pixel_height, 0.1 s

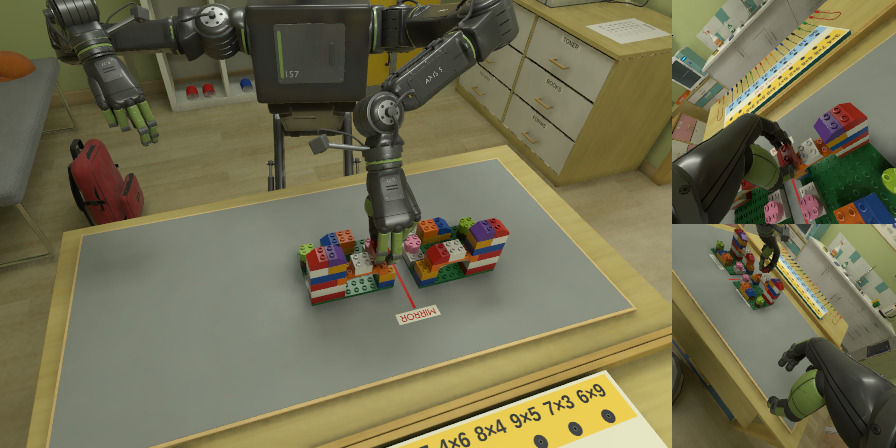R -368 462 701, 0 100 2, 62 1 -78, 48, tips 15 15 124, 24 78 126, 6 78 125, -10 40 66, -22 39 59. L 80 555 488, -2 100 -1, -27 1 96, 25, tips 15 -29 124, 24 -69 125, 6 -69 125, -10 -42 56, -22 -42 51. Base. Camera 673, 1 71 70, 100 -1 0

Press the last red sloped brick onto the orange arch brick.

R141129211500500500499t500500500i500500500m500499500r500500500l501500499 L377248113501500501485t505463482i498521493m499520492r500501501l501500500 B500500500
